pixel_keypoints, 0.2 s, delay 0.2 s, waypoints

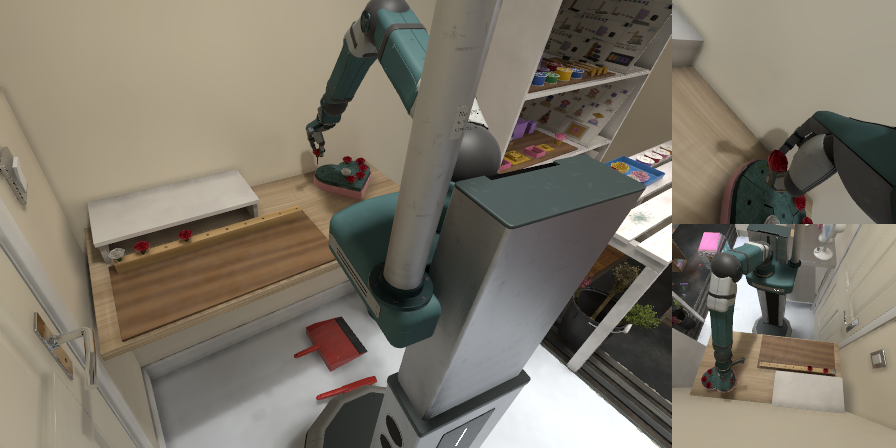R -64 -255 1268, 8 73 68, -54 -54 65, 18, tips 15 24 124, 15 69 125, 7 44 69. Base. Camera 734, 6 -79 -61

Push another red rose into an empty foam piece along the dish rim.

R495338554500387552496382547t500502500i500498500m500500500
